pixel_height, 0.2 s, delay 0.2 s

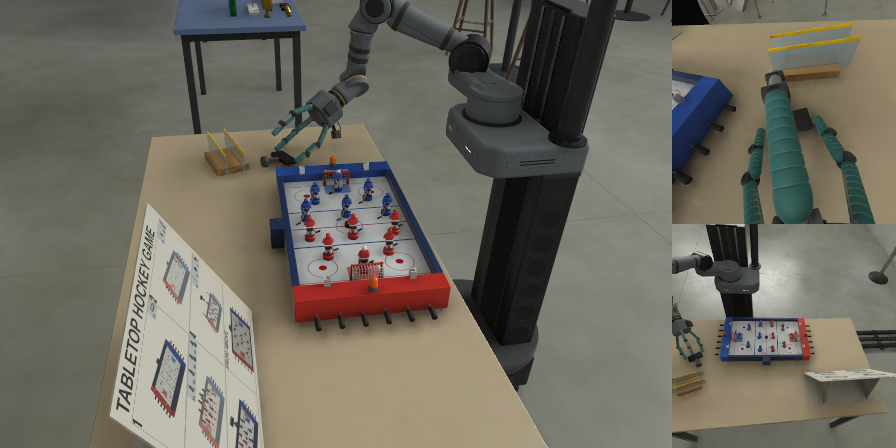R -141 696 1447, -69 45 -57, -73 -44 53, 100. Base. Camera 739, 1 55 83, 100 -1 0

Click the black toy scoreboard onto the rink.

R281148038501501500487 B500500500
